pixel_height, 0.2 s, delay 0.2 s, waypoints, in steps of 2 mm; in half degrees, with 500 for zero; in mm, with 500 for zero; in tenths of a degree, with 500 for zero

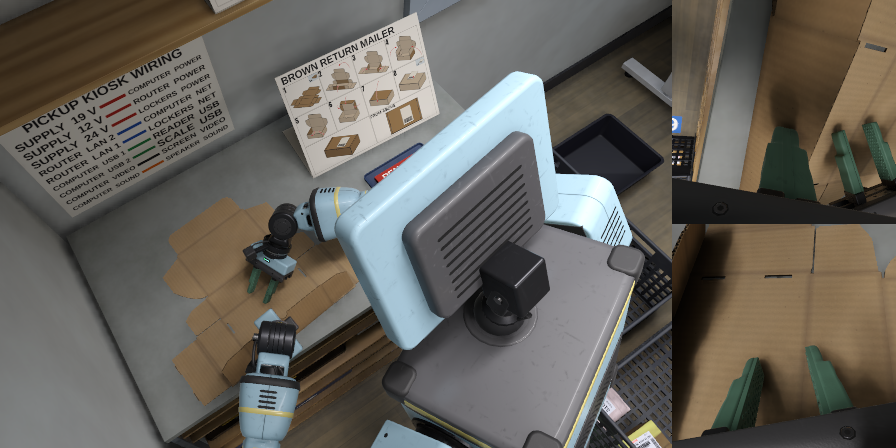R -273 1315 517, -39 72 -57, -83 0 56, 39. L -211 1279 406, -13 92 38, -61 -37 70, 0. Base. Camera 2134, -6 88 47, 100 6 0

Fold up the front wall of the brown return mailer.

R260293405502501499501 L270326415476494500501 B500500500
